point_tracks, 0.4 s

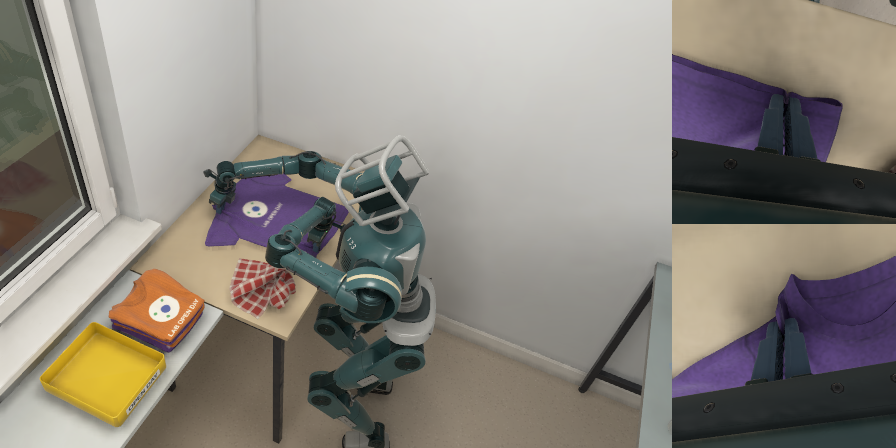R -440 -54 2335, -24 63 74, 42 -62 66, 5. L -70 87 2232, -15 68 72, -42 62 -67, 4. Base. Camera 1649, 7 -71 -70
0: (222.5, 187.6, 2.246)
1: (217.4, 210.7, 2.327)
2: (221.0, 206.8, 2.343)
10: (320.3, 224.5, 2.146)
11: (314.4, 249.0, 2.224)
12: (317.3, 244.7, 2.240)
base: (0.000, 0.000, 0.000)

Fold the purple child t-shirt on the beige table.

0: (219.4, 193.1, 2.231)
1: (214.7, 216.4, 2.311)
2: (218.5, 212.1, 2.329)
10: (318.5, 229.7, 2.131)
11: (312.6, 254.4, 2.209)
12: (315.7, 249.7, 2.226)
base: (-0.001, -0.019, -0.007)
